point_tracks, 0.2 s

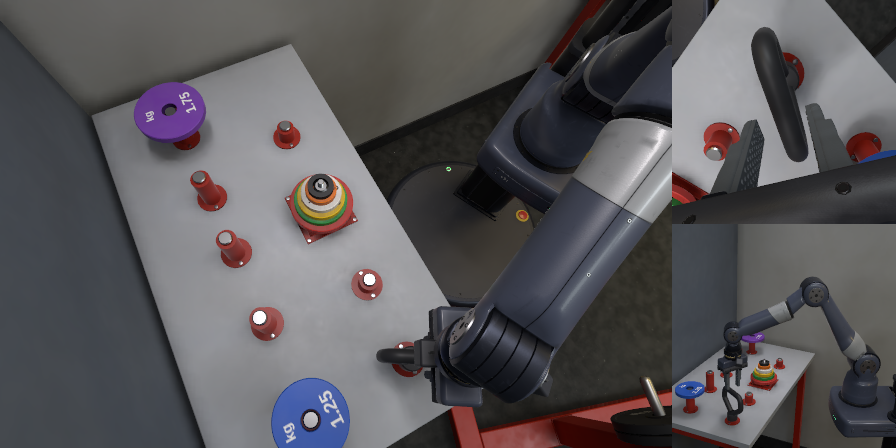R 141 196 555, -3 36 93, -5 93 -36, 37. Base. Camera 1558, 3 -36 -93
0: (458.2, 352.8, 0.443)
1: (430.1, 335.6, 0.565)
2: (431.8, 376.9, 0.545)
base: (0.000, 0.000, 0.000)

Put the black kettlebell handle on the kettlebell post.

0: (453.1, 353.0, 0.459)
1: (426.9, 336.2, 0.581)
2: (428.3, 376.4, 0.560)
